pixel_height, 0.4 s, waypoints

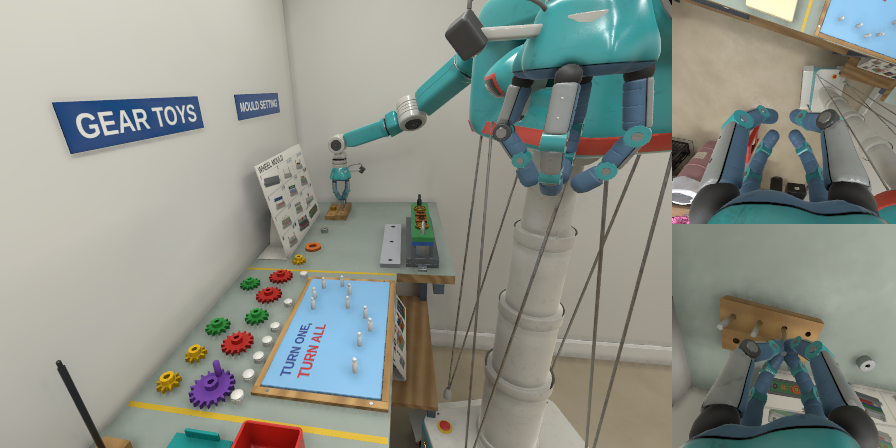R -3 396 1269, 0 100 1, -66 1 -75, 3, tips 0 -8 122, 8 0 123, 0 8 123, -8 0 123. L 179 76 266, 0 100 0, -76 0 65, 21, tips 0 18 123, 18 0 123, 0 -17 123, -17 0 123. Base. Camera 477, -3 37 93, 100 7 0

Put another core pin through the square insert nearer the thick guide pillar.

R348188120500500500497t500510495i483500490m500484490r516500490 L556174401500500500501t500500499i500500500m500500500r499500500 B500500500
